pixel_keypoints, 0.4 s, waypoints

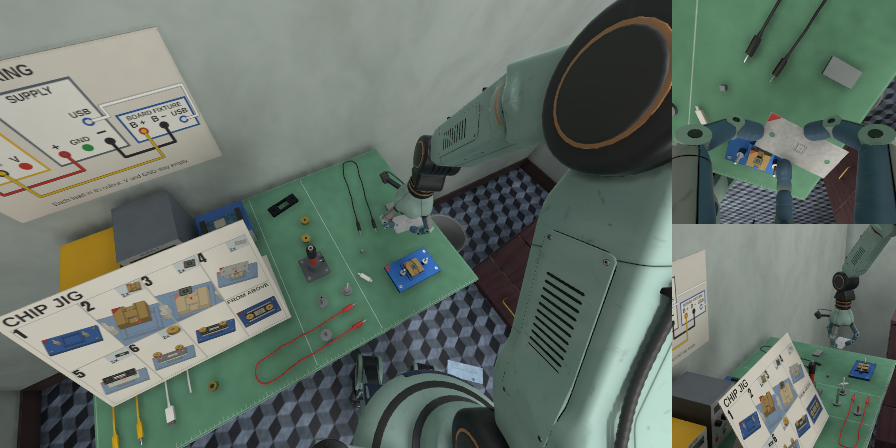R 178 -3 720, -6 51 86, 95 -24 20, 48, tips 0 -32 132, 27 16 133, -28 16 133. Base. Camera 709, 0 -49 -87

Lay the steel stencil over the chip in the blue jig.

R587512448559554449583538458t500500500i501500500m501500500 B500500500
